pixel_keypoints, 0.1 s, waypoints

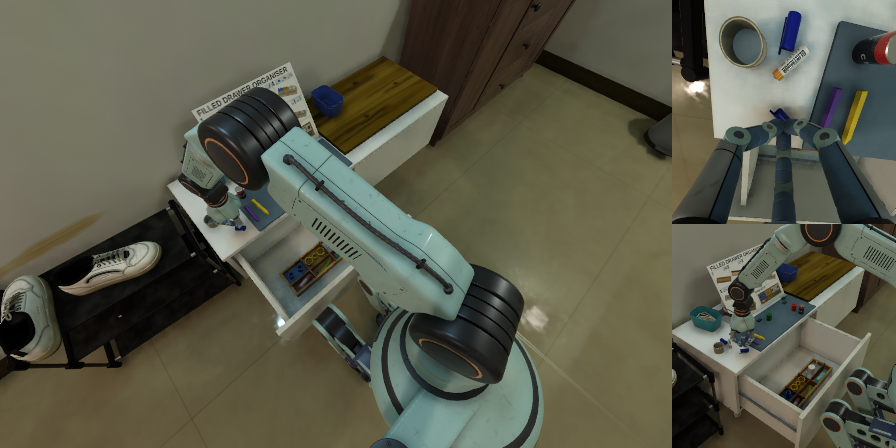R -328 -7 849, -3 41 91, 93 -33 18, 0, tips 0 -9 147, 7 4 148, -7 3 147. Base. Camera 1048, 0 -47 -89

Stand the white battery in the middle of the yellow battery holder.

R381461514390491511400488511t500495499i507504499m493504499 B500500500
